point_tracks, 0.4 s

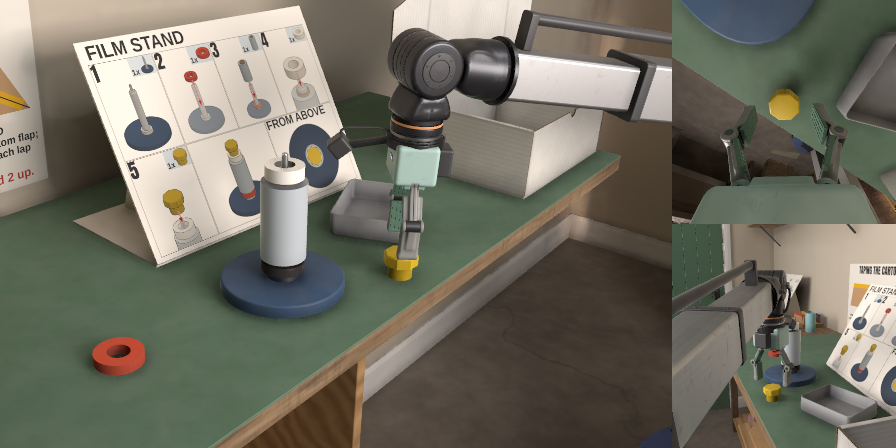R 85 17 1067, -8 90 42, -9 -43 90, 70. Camera 522, 4 -90 -43
0: (412.5, 148.5, 1.016)
1: (407.0, 252.5, 1.026)
2: (395.8, 221.6, 1.107)

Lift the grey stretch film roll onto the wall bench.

0: (428.1, 89.2, 0.979)
1: (391.8, 194.6, 0.973)
2: (379.0, 161.1, 1.072)
